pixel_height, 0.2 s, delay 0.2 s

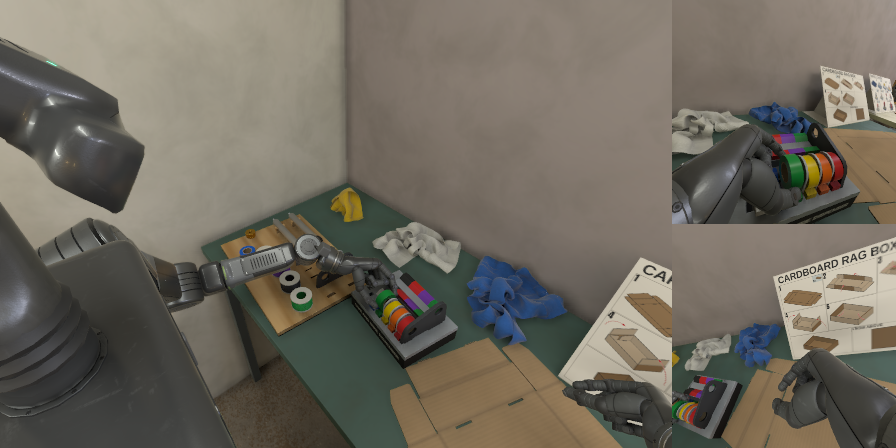R 355 532 274, -52 62 59, 84 26 47, 3, tips 15 33 124, 16 60 125, 6 44 74, -10 40 66, -21 39 60. L 100 656 576, 49 63 -60, -85 21 -48, 29, tips 15 -16 124, 15 -74 125, 6 -45 63, -10 -43 56, -22 -42 51. Base. Camera 741, -2 60 80, 100 3 0

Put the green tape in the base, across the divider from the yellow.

R577389210500500500500t500499500i500500500m500500500r500500500l500500499 L385300076500500500485t501481497i502518496m500501501r500500500l501500500 B500500500
